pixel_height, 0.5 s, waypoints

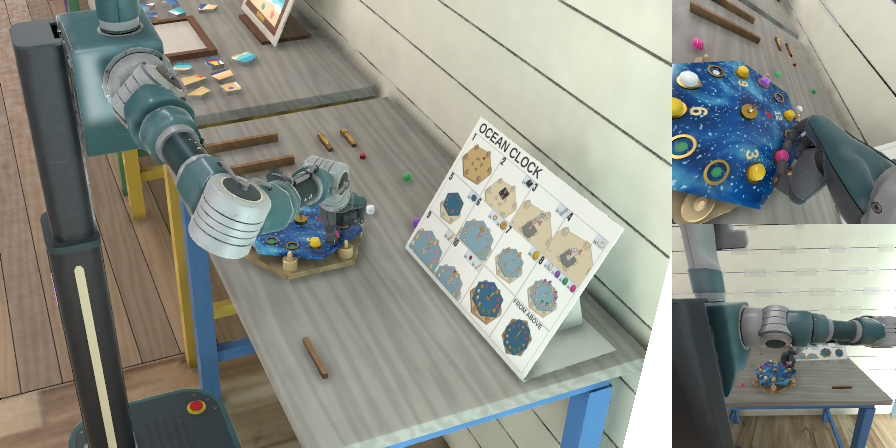R 2 1007 1479, 2 100 0, 30 0 95, 6, tips 18 32 106, 19 60 108, 7 45 62, -10 42 56, -22 42 51. Base. Camera 1049, 0 55 83, 100 0 0

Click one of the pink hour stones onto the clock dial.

R336235045499500501494t501508497i501488495m500499501r500500500l501500500 B500500500
